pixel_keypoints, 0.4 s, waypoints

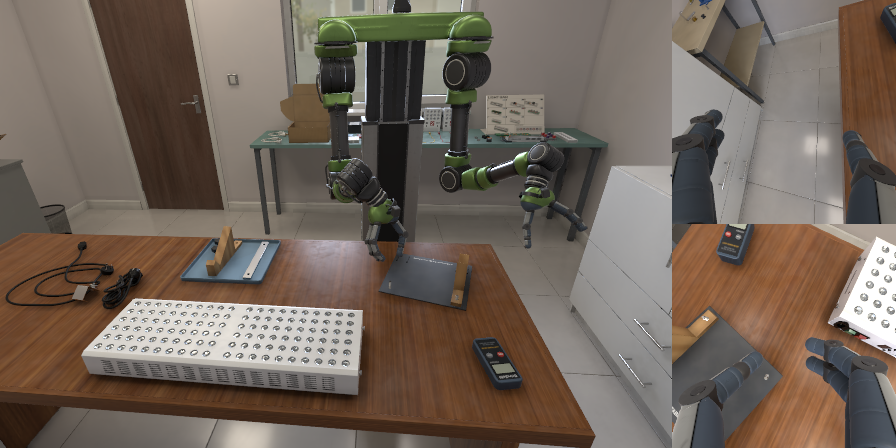R 149 82 1010, 16 99 2, -90 15 -40, 46, tips 0 -32 145, 12 31 146, -12 31 146. L 631 32 1053, 29 92 -25, -91 35 22, 126, tips 0 75 145, 12 -74 147, -12 -74 147. Base. Camera 704, -3 -89 -45

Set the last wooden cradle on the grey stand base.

R494499424517564398493569376t500500500i500500500m500500500 L698459500689527500742502500 B500500500
